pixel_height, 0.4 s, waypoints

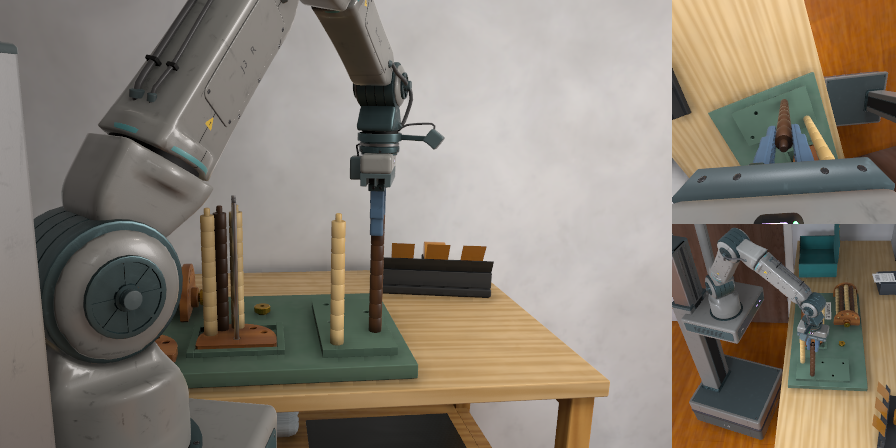R 70 209 948, 1 100 0, -16 0 -99, 21. Base. Camera 431, 0 21 98, 100 -1 0

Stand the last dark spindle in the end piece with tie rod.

R375208249500500500479 B500500499
